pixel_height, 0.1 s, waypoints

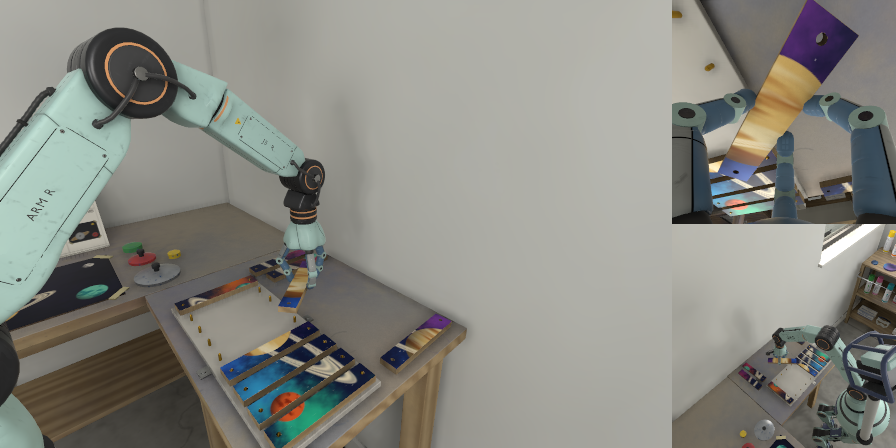R -75 408 687, -1 100 1, 99 1 -17, 44, tips 0 -36 146, 22 15 146, -23 15 145. Base. Camera 485, 0 37 93, 100 1 0

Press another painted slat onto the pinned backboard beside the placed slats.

R296282082499518501485t500512497i499491499m500493499 B499500500
